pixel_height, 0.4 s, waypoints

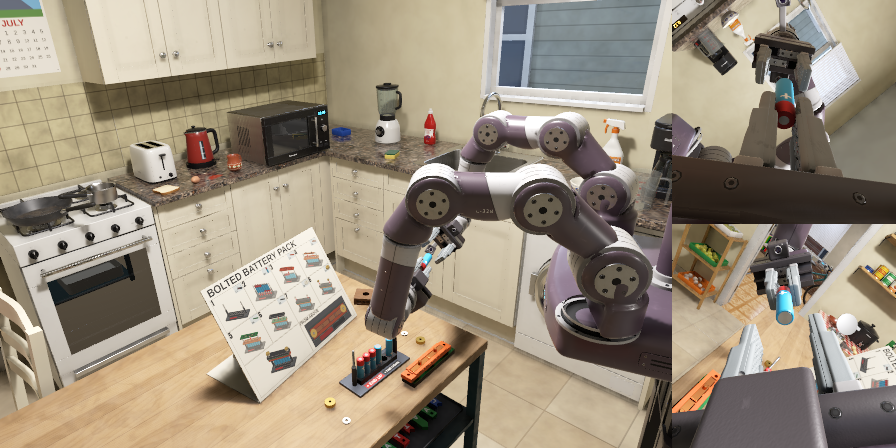R 214 541 1054, -47 0 -88, -61 -72 33, 43. L 168 540 967, 46 0 89, -61 -72 32, 17. Base. Camera 831, -2 40 92, 100 5 0

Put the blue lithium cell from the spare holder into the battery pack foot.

R433250290500499500500 L421267291501500500494 B500500500
